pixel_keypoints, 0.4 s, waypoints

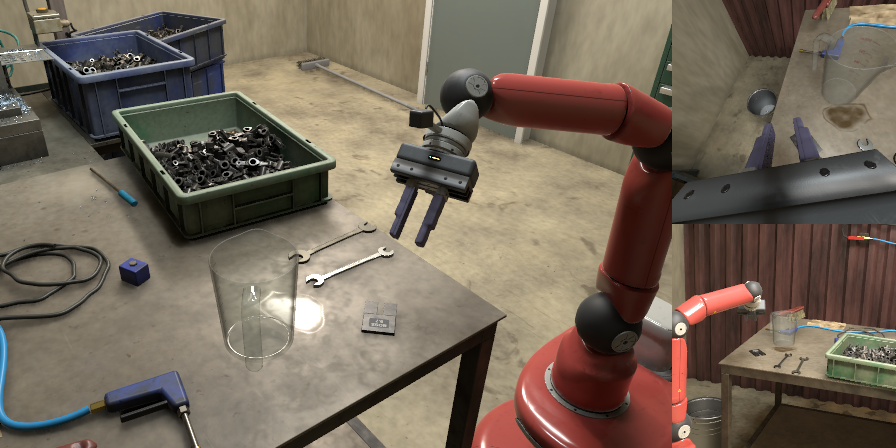R 101 13 803, -40 89 -20, -86 -29 42, 27. Camera 1359, 2 -86 -51

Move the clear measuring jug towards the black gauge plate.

R514411403481543419456521429
